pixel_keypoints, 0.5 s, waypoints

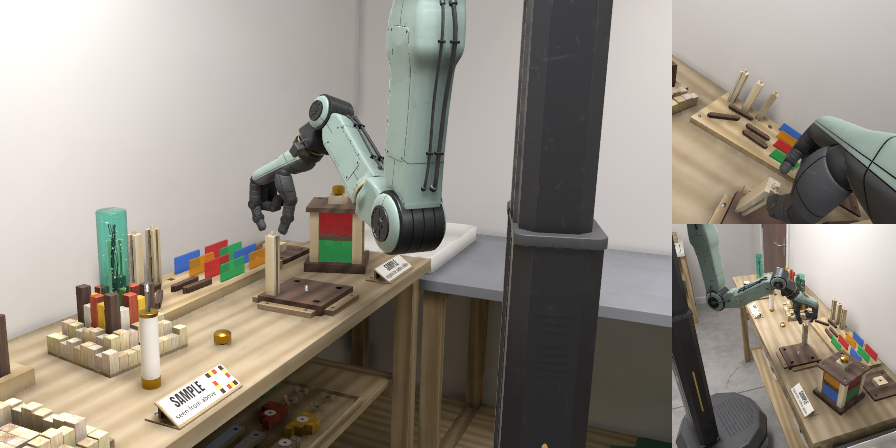R -131 0 1475, -3 97 23, -85 -15 51, 18, tips 20 30 148, 20 82 150, 8 52 89, -13 48 79. Base. Camera 467, 1 -98 -21

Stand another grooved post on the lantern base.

R402375503407463503396461500t500500500i500500500m500500500r500500500 B500500500
